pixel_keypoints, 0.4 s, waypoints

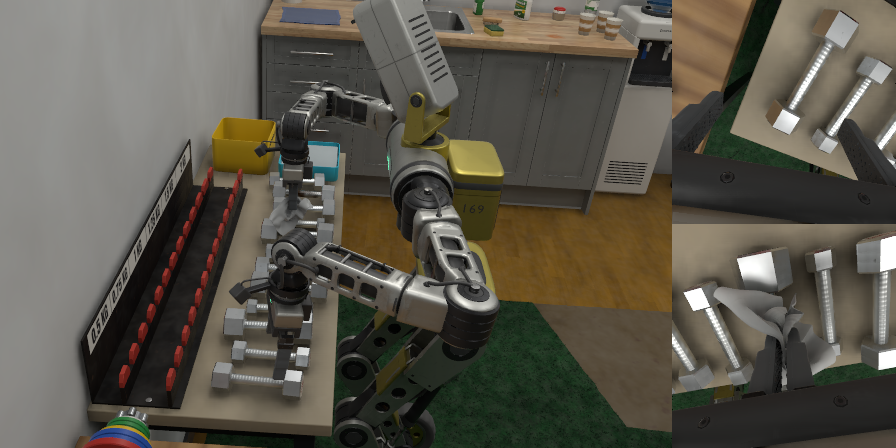R -107 -51 1694, -6 86 51, 2 -51 86, 6. L -106 221 1201, -19 85 49, -18 -52 84, 110. Base. Camera 942, 5 -86 -52

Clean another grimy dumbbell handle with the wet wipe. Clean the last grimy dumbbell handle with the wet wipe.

R462380546460448543461438546 L450604500 B500500500
